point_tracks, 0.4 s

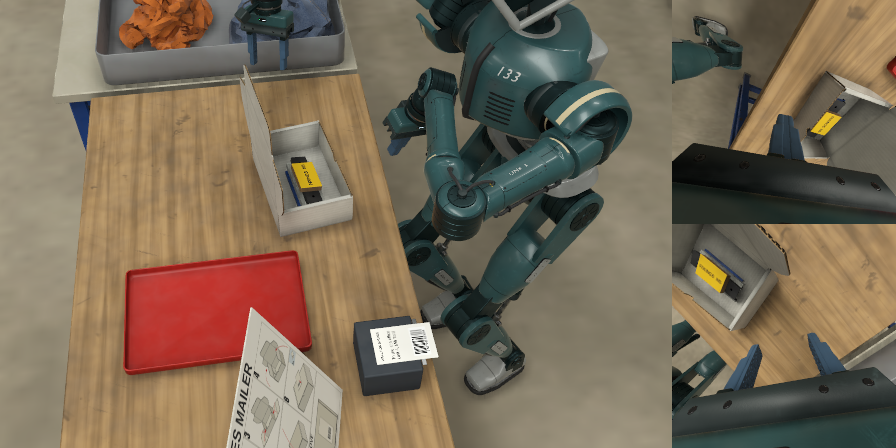R -156 -377 1784, -2 82 57, -93 -22 28, 65. L 126 -163 1669, -35 51 79, -85 18 -49, 0. Base. Camera 2112, 0 -64 -77
0: (266.0, 9.6, 1.715)
1: (284.2, 63.3, 1.772)
2: (251.0, 57.4, 1.796)
10: (417.1, 113.2, 1.574)
11: (389.5, 148.4, 1.664)
12: (397.0, 147.2, 1.674)
base: (0.000, 0.000, 0.000)

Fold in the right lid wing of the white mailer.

0: (265.1, 9.5, 1.730)
1: (282.9, 64.1, 1.775)
2: (248.7, 60.0, 1.795)
10: (406.2, 113.4, 1.576)
11: (379.4, 148.0, 1.667)
12: (387.1, 147.0, 1.676)
